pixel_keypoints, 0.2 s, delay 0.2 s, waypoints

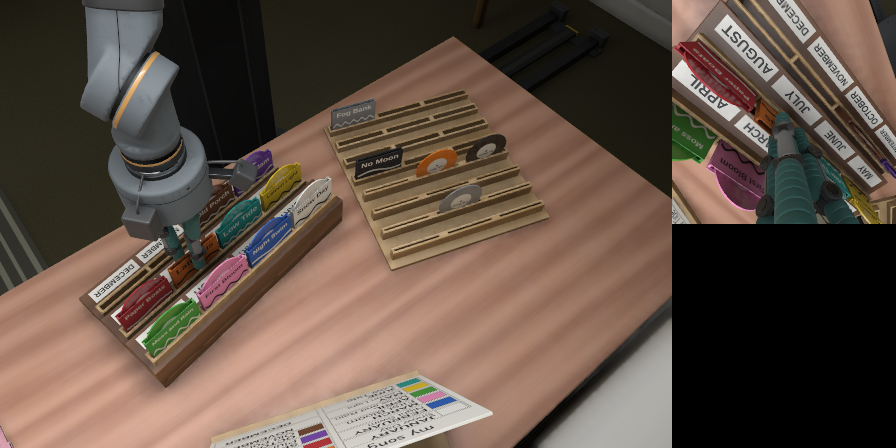R -193 40 778, -2 55 83, -75 -56 35, 13. Base. Camera 764, 0 -54 -84

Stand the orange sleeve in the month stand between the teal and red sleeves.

R334470502362556504348537502 B500500500
